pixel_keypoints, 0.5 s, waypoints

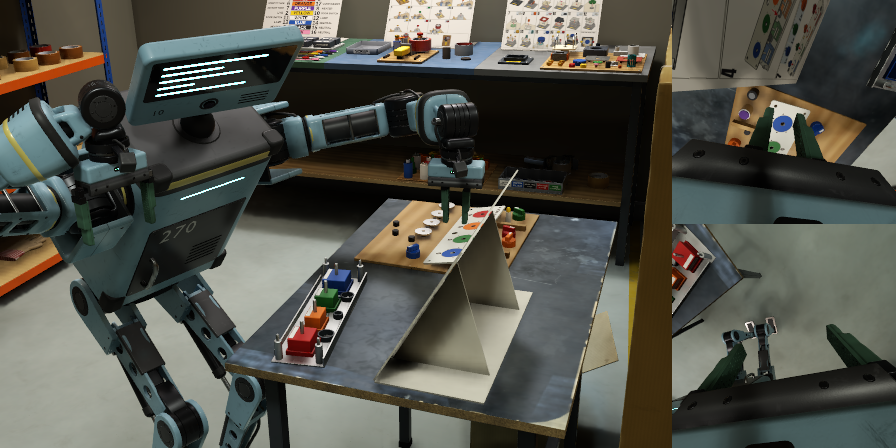R -362 4 1368, 4 93 37, -67 30 -67, 110. L 251 -15 1716, 3 93 37, -96 -7 27, 28. Base. Camera 776, -4 -93 -37

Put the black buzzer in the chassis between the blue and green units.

R274400500 L650448515636526515659528515 B500500500
